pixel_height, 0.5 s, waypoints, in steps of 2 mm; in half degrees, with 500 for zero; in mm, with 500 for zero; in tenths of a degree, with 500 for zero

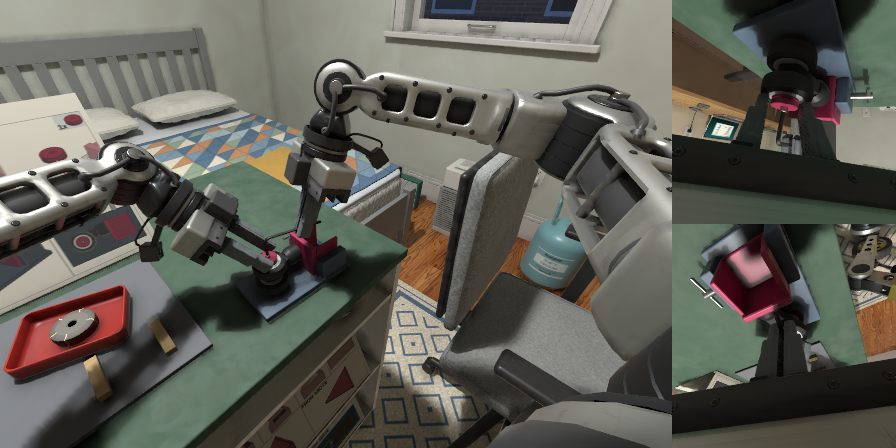R -52 286 371, -29 94 -16, 49 0 -87, 3. L -110 315 342, 72 69 5, -7 0 100, 33. Base. Camera 1218, 0 60 80, 100 0 0

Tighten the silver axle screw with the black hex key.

R306235466500542500497 L265262443499500503500 B500500500
